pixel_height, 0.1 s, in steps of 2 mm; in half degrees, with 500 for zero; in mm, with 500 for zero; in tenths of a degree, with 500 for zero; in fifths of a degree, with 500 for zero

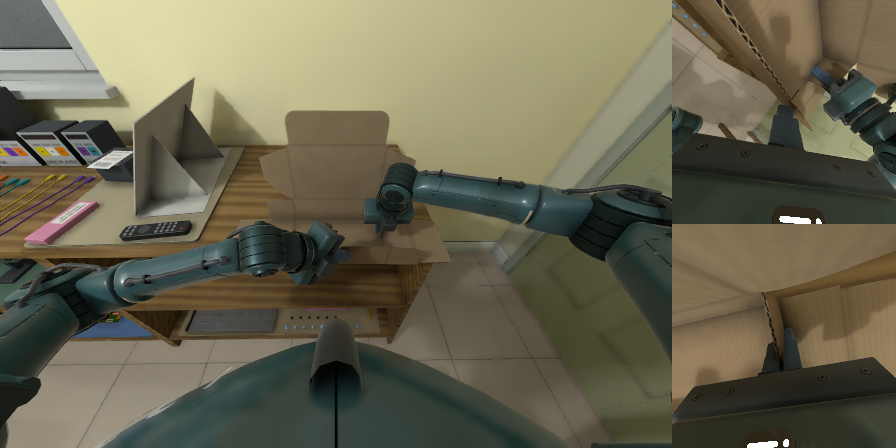R 122 444 430, 0 94 34, 100 0 0, 2. L 17 392 296, 58 67 46, 53 -74 41, 0. Base. Head 0 45. Camera 1261, 0 71 71, 100 0 0

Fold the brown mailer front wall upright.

R378231401500499500498 L343261431499500500500
